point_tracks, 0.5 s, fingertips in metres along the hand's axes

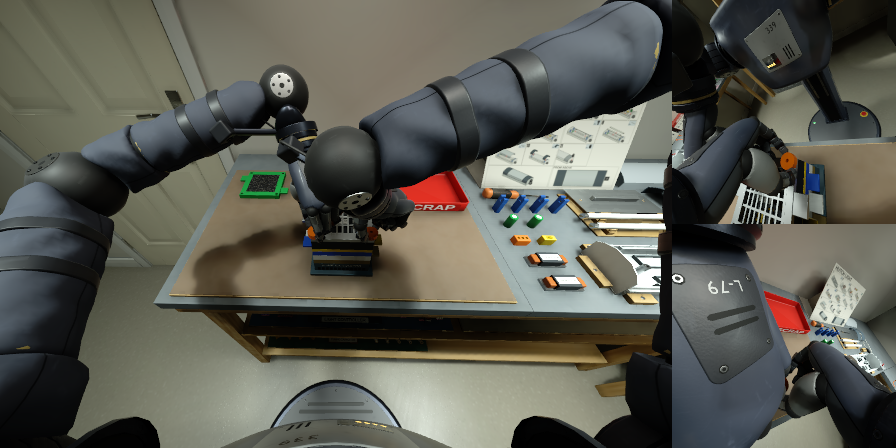R 63 13 411, 0 67 75, 65 -57 51, 11, tips 15 29 124, 15 66 126, 7 43 74, -10 40 66, -21 39 59. L -40 10 412, 0 67 74, -48 -65 59, 13, tips 15 -27 124, 15 -66 126, 6 -43 74, -10 -40 66, -21 -39 60. Base. Head 0 48. Camera 466, 0 -67 -74
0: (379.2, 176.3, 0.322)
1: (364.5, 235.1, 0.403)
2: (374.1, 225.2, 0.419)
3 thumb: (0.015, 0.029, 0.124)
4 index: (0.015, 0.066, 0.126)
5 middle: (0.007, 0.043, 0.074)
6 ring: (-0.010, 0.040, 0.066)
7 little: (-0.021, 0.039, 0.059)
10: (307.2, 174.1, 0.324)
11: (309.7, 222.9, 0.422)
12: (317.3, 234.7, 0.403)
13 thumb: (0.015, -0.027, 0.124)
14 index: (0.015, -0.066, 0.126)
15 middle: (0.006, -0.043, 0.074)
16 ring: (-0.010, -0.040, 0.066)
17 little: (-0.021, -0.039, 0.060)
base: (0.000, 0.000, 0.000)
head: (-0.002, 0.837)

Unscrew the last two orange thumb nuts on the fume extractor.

0: (379.1, 177.1, 0.321)
1: (365.9, 233.6, 0.406)
2: (373.2, 227.9, 0.415)
3 thumb: (0.017, 0.041, 0.120)
4 index: (0.017, 0.053, 0.121)
5 middle: (0.007, 0.043, 0.070)
6 ring: (-0.010, 0.040, 0.061)
7 little: (-0.020, 0.040, 0.056)
10: (307.9, 174.5, 0.323)
11: (311.8, 225.0, 0.419)
12: (315.2, 232.6, 0.406)
13 thumb: (0.016, -0.039, 0.121)
14 index: (0.017, -0.052, 0.121)
15 middle: (0.006, -0.044, 0.072)
16 ring: (-0.010, -0.040, 0.063)
17 little: (-0.021, -0.039, 0.057)
head: (-0.003, 0.837)
